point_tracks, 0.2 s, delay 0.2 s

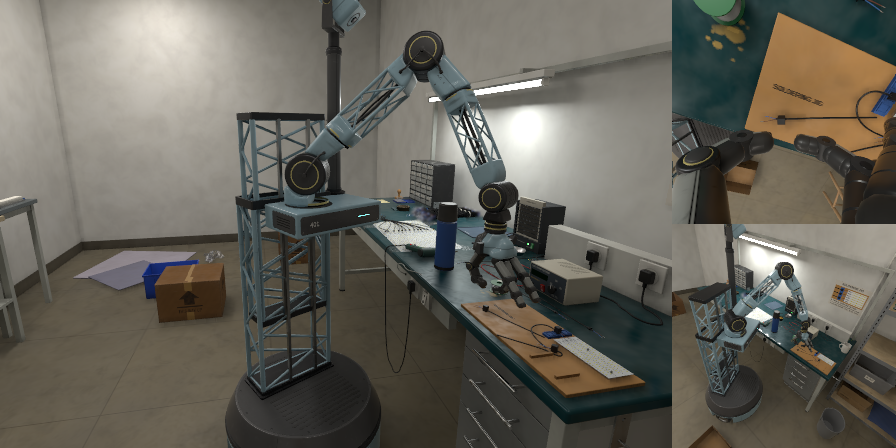R 453 192 1128, 1 97 25, 49 21 -85, 24, tips 0 -25 159, 30 125 157, 0 22 160, -30 124 157. Base. Camera 548, 0 -97 -25
0: (492.1, 249.2, 1.098)
1: (482.3, 285.2, 1.146)
2: (494.5, 290.5, 1.109)
3: (0.000, -0.025, 0.159)
4: (0.030, 0.125, 0.157)
5: (0.000, 0.022, 0.160)
6: (-0.030, 0.124, 0.157)
base: (0.000, 0.000, 0.000)

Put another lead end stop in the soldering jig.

0: (491.0, 250.8, 1.102)
1: (481.0, 286.7, 1.150)
2: (493.5, 291.9, 1.114)
4: (0.030, 0.124, 0.157)
5: (0.000, 0.023, 0.160)
